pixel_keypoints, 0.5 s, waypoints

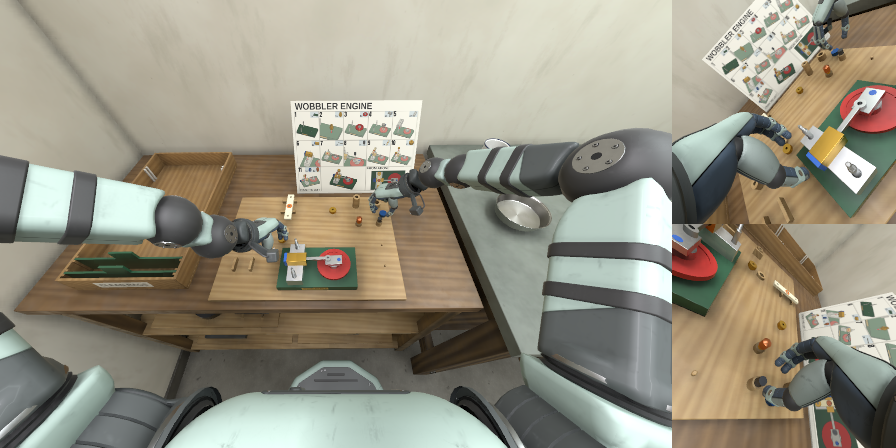R 139 -39 683, 0 62 78, -87 -39 30, 29, tips 13 19 104, 20 60 105, 5 60 105, -8 34 56. L -141 54 552, 15 62 77, -18 78 -60, 43, tips 13 -11 105, 20 -67 106, 5 -68 105, -8 -34 55. Base. Head 0 53. Camera 596, 0 -60 -80

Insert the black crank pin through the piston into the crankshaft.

R550440517550488517538481513t500500500i500499500m500500500r500500501 L422484499437550495446514503t500500500i500500500m500500500r500500500 B500500500
